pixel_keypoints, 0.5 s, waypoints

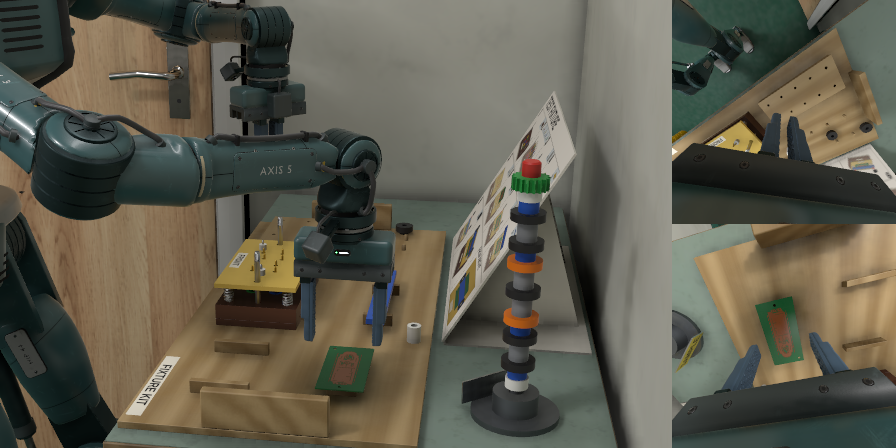R 9 126 1167, -1 95 31, -99 -6 13, 69. L -105 -98 1564, 0 95 30, 82 -17 54, 11. Base. Camera 557, 1 -95 -31

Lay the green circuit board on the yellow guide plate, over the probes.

R510541506546687506472679507 L431295511441405511425409511 B500500500
